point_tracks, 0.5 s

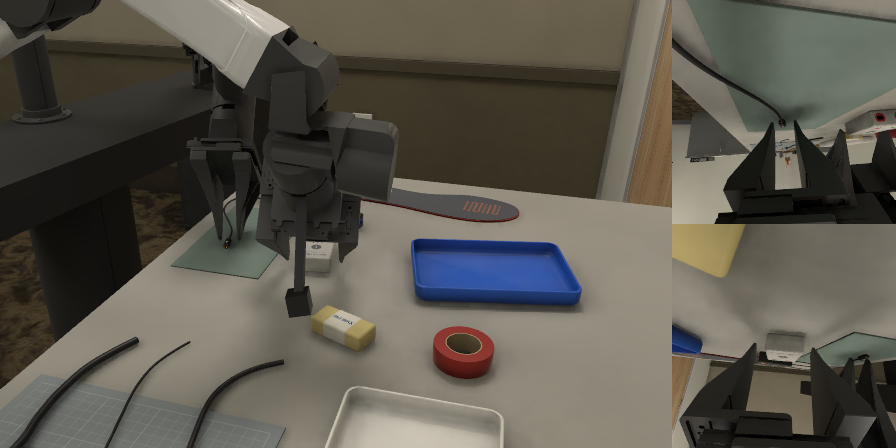R -26 36 734, 8 34 94, -99 -4 10, 62. L -138 9 802, -2 94 -35, 100 1 -3, 22. Camera 1129, 0 -90 -43
0: (298.7, 217.9, 0.621)
1: (347.1, 254.7, 0.729)
2: (278.8, 251.5, 0.738)
10: (236.2, 147.4, 0.845)
11: (245.2, 230.0, 0.802)
12: (212.9, 229.6, 0.803)

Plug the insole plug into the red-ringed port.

0: (298.8, 220.8, 0.623)
1: (347.1, 256.5, 0.731)
2: (279.0, 253.5, 0.740)
10: (236.3, 149.2, 0.845)
11: (245.4, 231.7, 0.802)
12: (213.1, 231.4, 0.803)
